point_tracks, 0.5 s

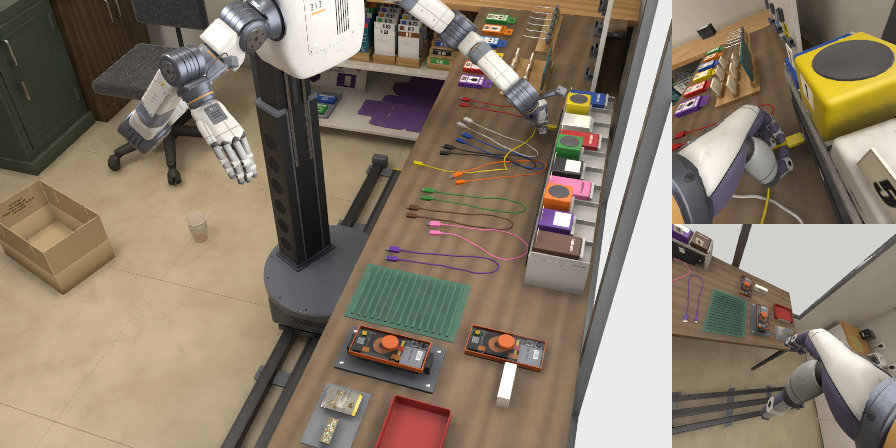R -214 -131 1473, 7 75 66, 66 46 -59, 96, tips 15 -12 123, 21 106 124, 4 106 125, -13 107 122, -28 104 102. L 627 -281 2090, 39 75 54, -28 66 -70, 0, tips 17 -37 106, 19 -52 108, 6 -44 74, -10 -40 65, -21 -39 59. Base. Camera 1237, -6 -75 -66
0: (224.0, 112.7, 1.393)
1: (218.2, 150.0, 1.507)
2: (250.0, 172.6, 1.439)
3: (0.015, -0.012, 0.123)
4: (0.021, 0.106, 0.124)
5: (0.004, 0.106, 0.125)
6: (-0.013, 0.107, 0.122)
7: (-0.028, 0.104, 0.102)
10: (534.9, 95.5, 2.025)
11: (543.9, 131.2, 2.083)
12: (544.4, 127.4, 2.097)
13: (0.017, -0.037, 0.106)
14: (0.019, -0.052, 0.108)
15: (0.006, -0.044, 0.074)
16: (-0.010, -0.040, 0.065)
17: (-0.021, -0.039, 0.059)
base: (0.000, 0.000, 0.000)

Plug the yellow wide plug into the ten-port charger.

0: (224.5, 112.8, 1.393)
1: (218.6, 150.1, 1.506)
2: (250.4, 172.7, 1.438)
10: (538.7, 95.6, 2.020)
11: (548.0, 131.4, 2.078)
12: (548.4, 127.7, 2.092)
13: (0.018, -0.044, 0.103)
14: (0.020, -0.045, 0.104)
15: (0.006, -0.044, 0.068)
16: (-0.010, -0.040, 0.060)
17: (-0.020, -0.040, 0.055)
